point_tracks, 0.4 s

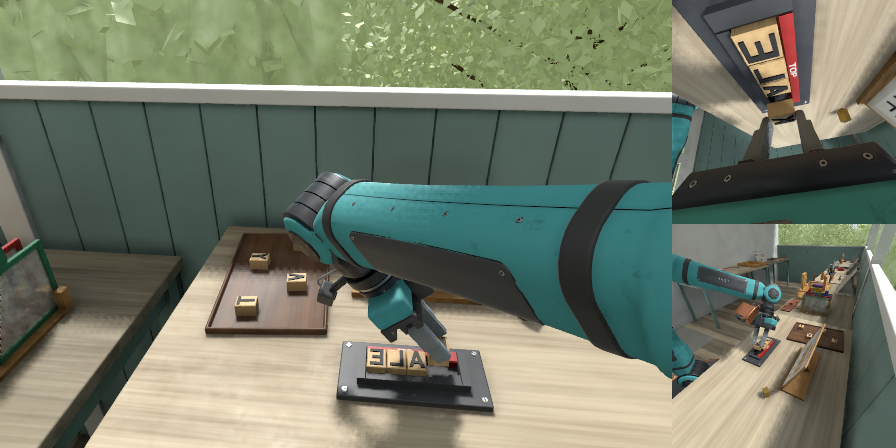R 132 152 568, 63 71 32, 9 -48 87, 33. Camera 475, 0 -88 -48
0: (382.0, 278.0, 0.529)
1: (438.7, 354.4, 0.545)
2: (434.2, 325.5, 0.591)

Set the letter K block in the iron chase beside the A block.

0: (387.1, 280.2, 0.531)
1: (437.9, 348.8, 0.563)
2: (436.2, 337.9, 0.581)
